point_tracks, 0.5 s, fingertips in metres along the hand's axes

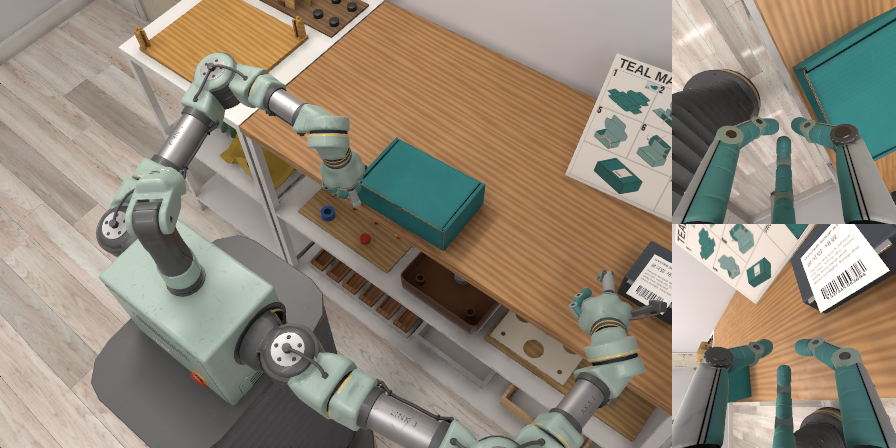R 509 128 1324, 24 -39 89, -4 91 41, 30, tips 0 -23 146, 20 12 146, -20 12 147. L 33 -66 1509, 20 45 87, 61 -75 25, 16, tips 0 18 146, 13 -8 146, -13 -8 146. Base. Camera 1346, -12 -55 -83
0: (605.6, 321.3, 1.218)
1: (601.4, 277.8, 1.314)
2: (596.2, 300.5, 1.335)
3 thumb: (0.000, -0.023, 0.146)
4 index: (0.020, 0.012, 0.146)
5 middle: (-0.020, 0.012, 0.147)
10: (339.5, 164.2, 1.404)
11: (355.1, 186.9, 1.513)
12: (345.3, 199.1, 1.504)
13 thumb: (0.000, 0.018, 0.146)
14 index: (0.013, -0.008, 0.146)
15 middle: (-0.013, -0.008, 0.146)
base: (0.000, 0.000, 0.000)

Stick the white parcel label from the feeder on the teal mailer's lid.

0: (633.4, 369.4, 1.246)
1: (634.0, 310.1, 1.312)
2: (627.8, 326.2, 1.346)
10: (339.5, 164.2, 1.404)
11: (354.5, 187.7, 1.512)
12: (345.8, 198.3, 1.504)
13 thumb: (0.000, 0.016, 0.147)
14 index: (0.013, -0.008, 0.147)
15 middle: (-0.014, -0.008, 0.146)
